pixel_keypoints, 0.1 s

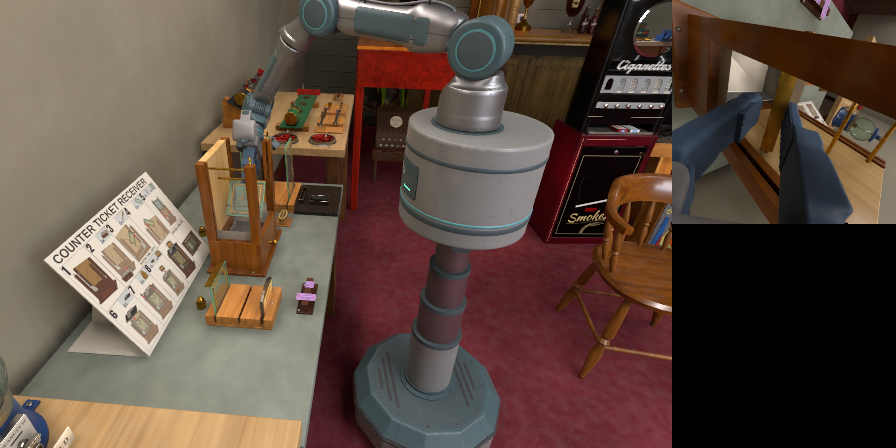R -269 -133 1219, -6 96 -27, -4 -27 -96, 26. Base. Camera 743, 2 -85 -52

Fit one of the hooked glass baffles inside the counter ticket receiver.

R417365506414422507410414507 B500500500
